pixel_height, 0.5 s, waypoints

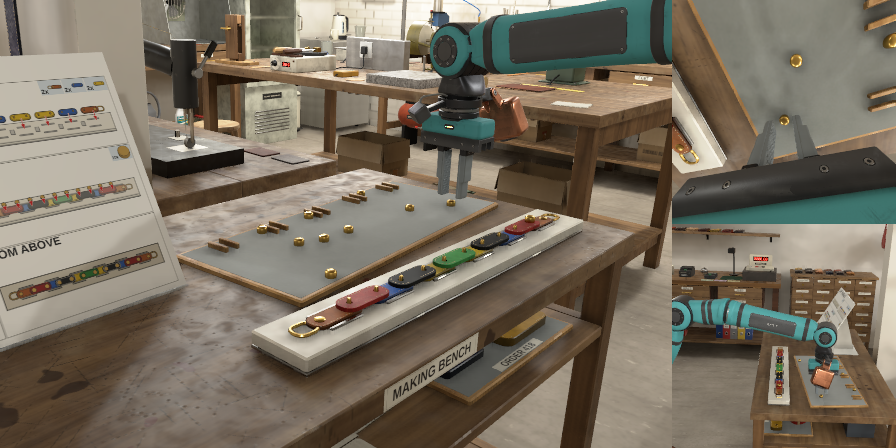R 201 294 1072, 0 100 0, -73 0 68, 25. Camera 333, 1 32 95, 100 -2 0

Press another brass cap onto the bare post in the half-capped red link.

R451196025
